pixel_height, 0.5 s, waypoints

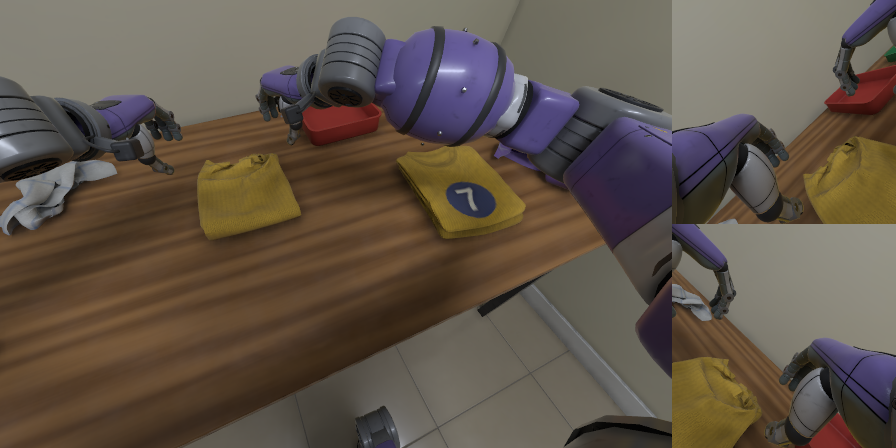R -104 279 435, -23 94 25, -64 -34 69, 49, tips 15 15 124, 21 79 125, 4 79 125, -13 79 122. L -280 279 362, -2 94 34, 5 34 -94, 49, tips 15 -15 124, 21 -79 125, 4 -79 125, -13 -80 122. Base. Head -23 53. Camera 432, 0 80 60, 100 0 0

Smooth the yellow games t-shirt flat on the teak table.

R282155133499500499485t501514499i500491500m500494499r500494500 L182179133500500500485t501486499i499509500m500506499r500506500 B500500500 E500499
